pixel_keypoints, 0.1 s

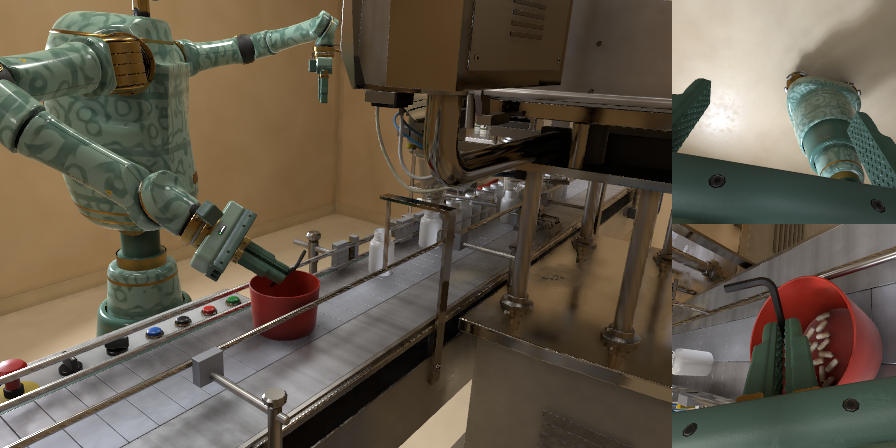R -88 75 824, 84 52 16, -35 74 -58, 4. L -42 -395 1676, -3 95 30, 9 30 -95, 110. Camera 416, 3 -95 -30

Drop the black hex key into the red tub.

R374511501444564499439579502 L487251500
